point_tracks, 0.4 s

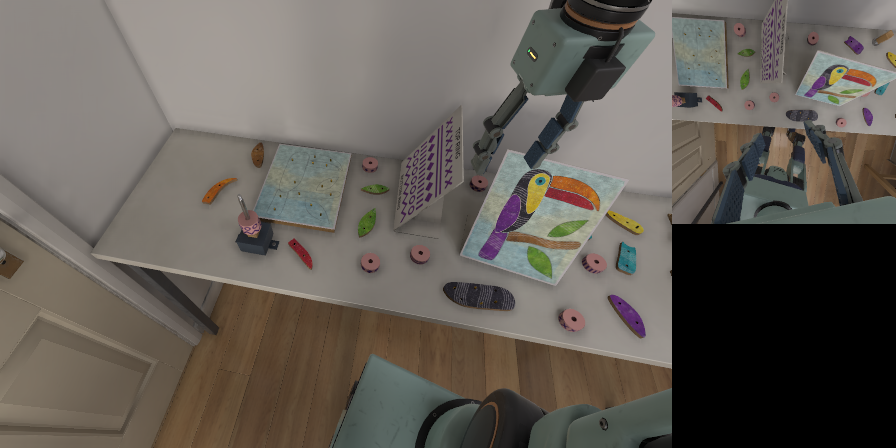R 247 -96 470, -1 54 84, 99 -12 8, 70. Base. Camera 721, 0 -55 -84
0: (557.1, 78.2, 0.369)
1: (478.5, 158.3, 0.466)
2: (538.7, 152.0, 0.474)
base: (0.000, 0.000, 0.000)

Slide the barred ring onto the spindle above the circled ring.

0: (622.0, 104.5, 0.394)
1: (536.6, 177.8, 0.489)
2: (590.3, 167.2, 0.500)
